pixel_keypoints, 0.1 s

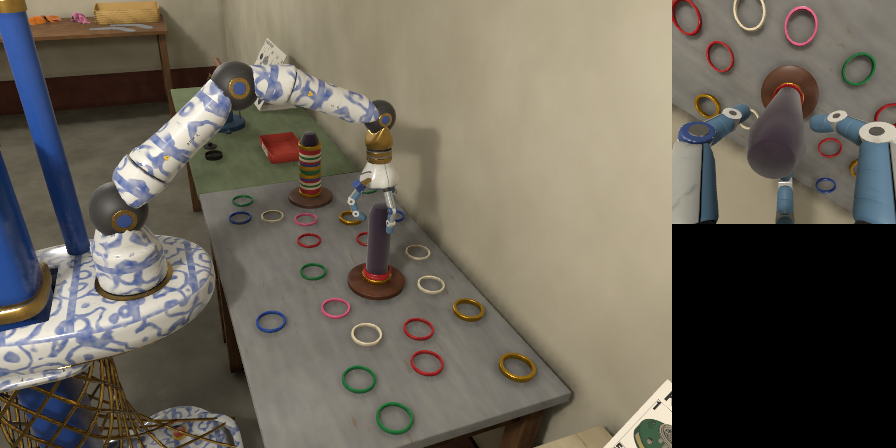R 105 -12 1267, 3 91 42, -41 -37 83, 69, tips 0 -52 149, 33 21 138, -32 21 137. Base. Camera 837, 2 -85 -52

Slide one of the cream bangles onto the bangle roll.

R543397482554480475532457490t500491498i511505509m488505509 B500500500
